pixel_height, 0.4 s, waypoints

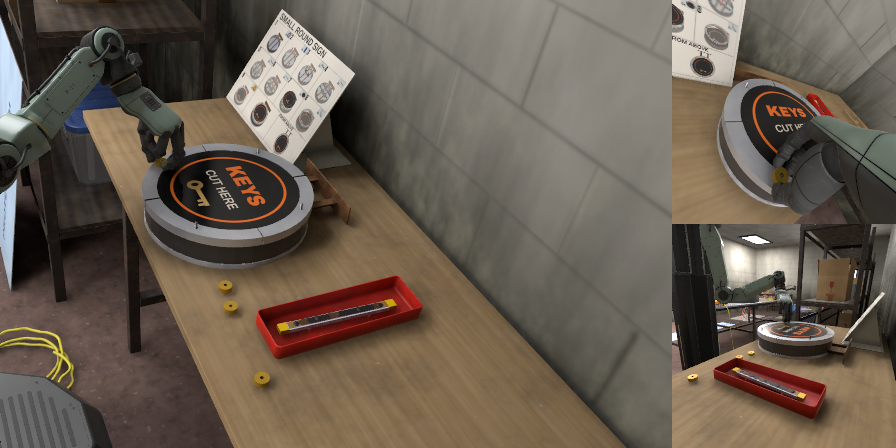R -264 809 1265, -1 100 0, 94 1 -34, 19, tips 17 36 148, 32 73 150, 8 75 150, -14 51 67. Base. Camera 908, 9 59 80, 99 -16 0

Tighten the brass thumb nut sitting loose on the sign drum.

R160157099500500500522t502490500i499514500m500513500r500499506 B500500499
